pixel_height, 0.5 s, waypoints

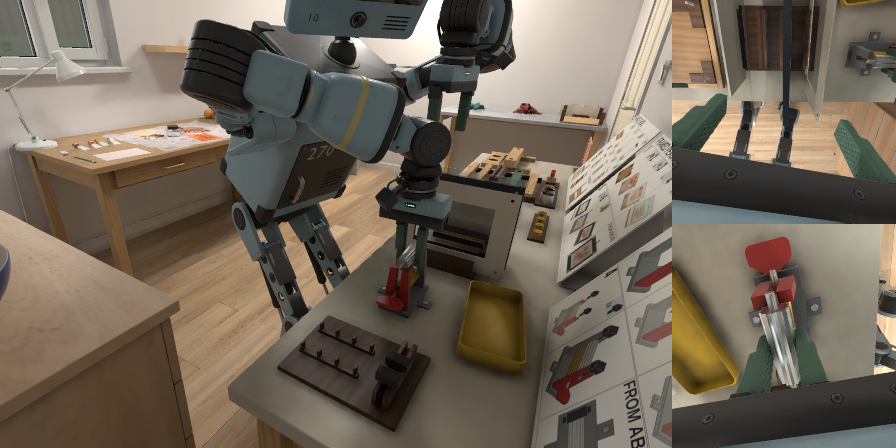R 143 329 586, 2 100 -1, -86 2 52, 23. L 235 133 781, 0 100 0, -69 0 -72, 110. Base. Camera 421, 1 42 91, 100 -3 0

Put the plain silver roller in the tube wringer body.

R406270060500501499477 L446127288 B500500500
